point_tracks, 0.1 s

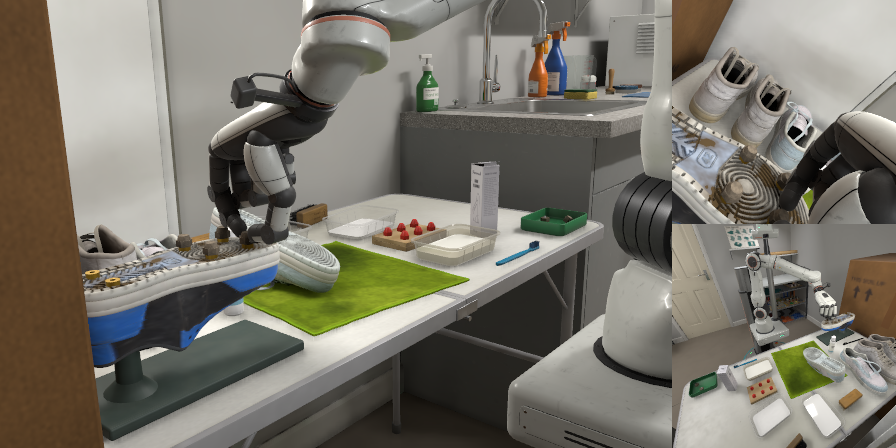R -108 19 810, -4 94 34, -68 -28 68, 2, tips 23 48 154, 26 81 157, 9 62 90, -14 59 81, -31 59 73. Base. Camera 1072, -3 -97 -24
0: (247.7, 142.9, 0.770)
1: (253.1, 241.2, 0.803)
2: (242.4, 235.9, 0.818)
3: (0.023, 0.048, 0.154)
4: (0.026, 0.081, 0.157)
5: (0.009, 0.062, 0.090)
6: (-0.014, 0.059, 0.081)
7: (-0.031, 0.059, 0.073)
base: (0.000, 0.000, 0.000)

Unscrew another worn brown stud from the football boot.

0: (251.1, 142.7, 0.775)
1: (254.6, 240.6, 0.806)
2: (241.4, 237.1, 0.815)
3: (0.025, 0.057, 0.151)
4: (0.028, 0.072, 0.152)
5: (0.009, 0.064, 0.089)
6: (-0.014, 0.060, 0.079)
7: (-0.030, 0.059, 0.073)
